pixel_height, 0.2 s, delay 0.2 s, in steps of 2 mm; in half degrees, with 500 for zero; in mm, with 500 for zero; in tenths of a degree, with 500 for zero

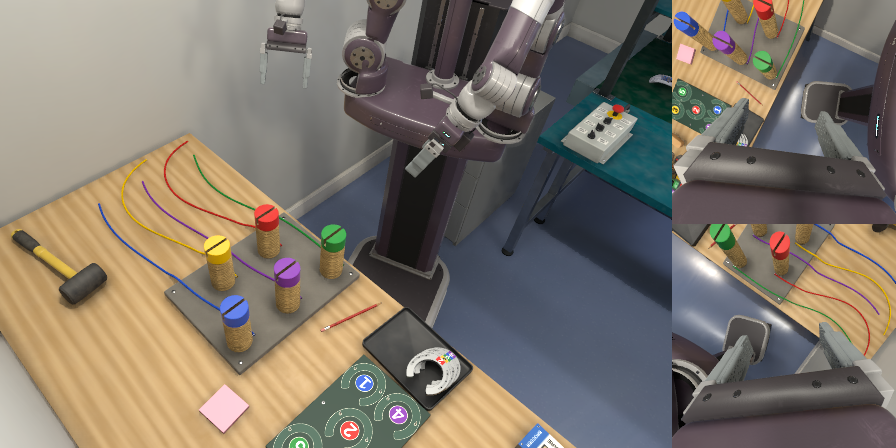R -89 770 1149, -6 91 -42, -100 -7 0, 94. L 226 751 859, -43 90 7, 46 15 87, 94. Base. Camera 1941, 4 75 66, 100 -5 0

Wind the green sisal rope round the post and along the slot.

R271082580500523497462 L426169590508482503500 B500500500
